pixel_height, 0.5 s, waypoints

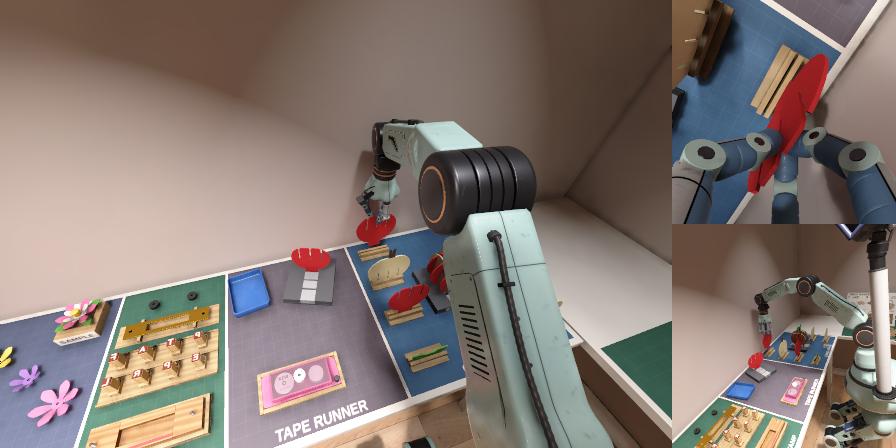R 125 530 604, -1 100 1, -28 -1 96, 0, tips 0 -9 146, 6 4 145, -5 5 146. Base. Camera 689, 0 68 74, 100 0 0

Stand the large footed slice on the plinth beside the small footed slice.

R373218185499507499499t500512494i487491491m514490490 B500500500
